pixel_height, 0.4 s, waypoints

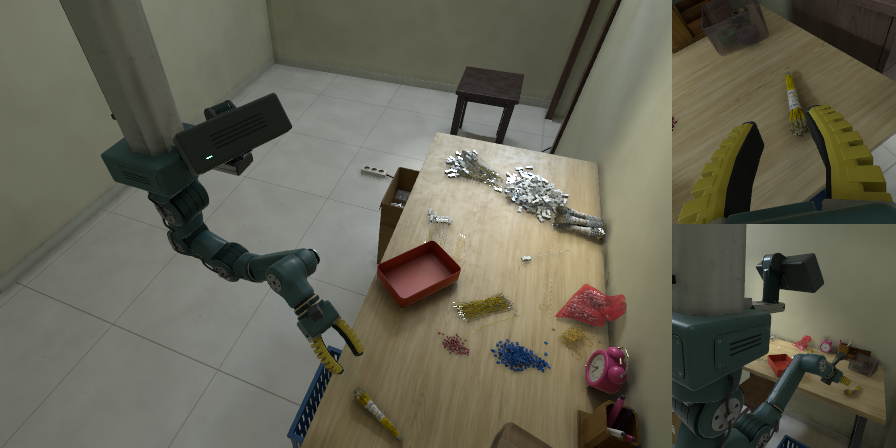R 8 827 396, 59 50 -63, -73 0 -68, 44. Base. Camera 919, -2 71 70, 100 2 0

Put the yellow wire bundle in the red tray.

R360395012499502500495 B500500500
